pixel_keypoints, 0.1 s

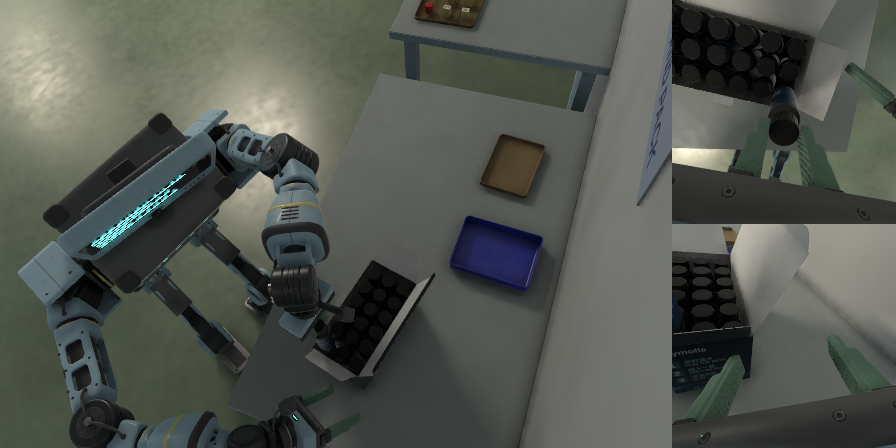R 10 367 1137, 83 -25 50, 56 36 -75, 85. L -39 204 1136, 15 47 87, -55 77 -33, 29. Base. Camera 2136, -14 -48 -86

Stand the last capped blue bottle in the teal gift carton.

R453805500 L469620509475664509487637507 B500500500
